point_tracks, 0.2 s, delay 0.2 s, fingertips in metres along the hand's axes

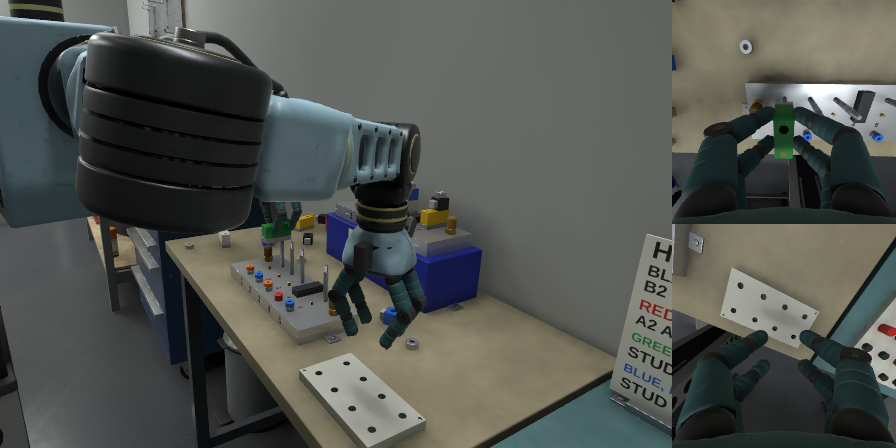R 50 129 585, -2 95 30, 85 18 -50, 32, tips 19 -24 131, 19 24 131, -19 24 131, -19 -24 131. L -121 -2 1007, -4 95 31, 53 28 -80, 16, tips 19 16 130, 19 -16 130, -19 -16 130, -19 16 130. Base. Camera 1288, 2 -95 -30
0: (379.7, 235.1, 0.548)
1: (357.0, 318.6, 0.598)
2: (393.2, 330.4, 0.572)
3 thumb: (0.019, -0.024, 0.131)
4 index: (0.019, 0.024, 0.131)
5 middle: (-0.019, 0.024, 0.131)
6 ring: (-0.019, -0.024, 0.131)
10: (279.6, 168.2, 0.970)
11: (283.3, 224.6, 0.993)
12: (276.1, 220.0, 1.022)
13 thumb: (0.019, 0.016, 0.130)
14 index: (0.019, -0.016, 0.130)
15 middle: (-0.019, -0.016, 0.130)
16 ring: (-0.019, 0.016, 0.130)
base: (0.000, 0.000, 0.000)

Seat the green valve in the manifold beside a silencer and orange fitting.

0: (379.7, 235.1, 0.548)
1: (357.1, 318.6, 0.598)
2: (393.1, 330.4, 0.572)
5 middle: (-0.019, 0.023, 0.131)
10: (279.8, 188.3, 0.984)
11: (282.1, 242.4, 1.012)
12: (277.9, 239.4, 1.029)
13 thumb: (0.019, 0.003, 0.125)
14 index: (0.019, 0.004, 0.121)
15 middle: (-0.019, 0.004, 0.121)
16 ring: (-0.019, -0.004, 0.121)
